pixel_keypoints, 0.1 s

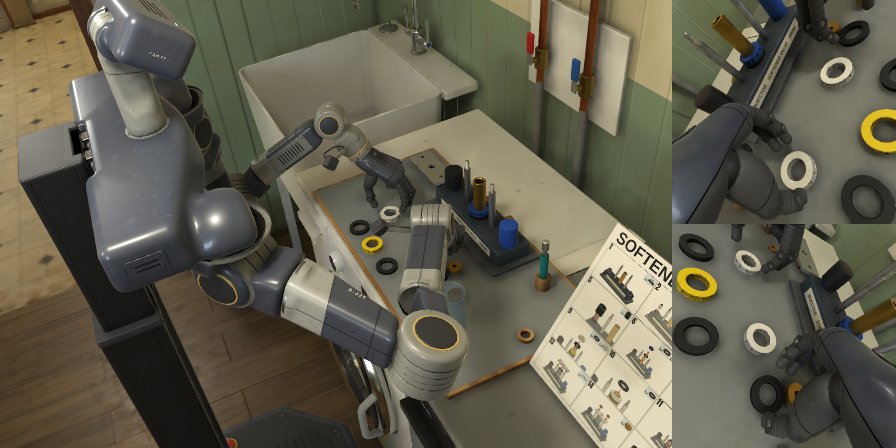R 204 80 1333, 15 75 64, 22 -66 72, 51, tips 15 14 125, 24 80 126, 6 80 126, -10 40 66, -22 39 59. L 120 -45 1495, 14 76 64, -94 -10 33, 51, tips 15 -14 125, 24 -80 125, 6 -80 126, -10 -40 66, -22 -39 60. Base. Camera 1839, -15 -75 -64

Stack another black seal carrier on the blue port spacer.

R596490500t500499500i500500500m500499500r500500500l500501499 L546405501534467501567471500t500500500i500500500m500500500r500500500l500500500
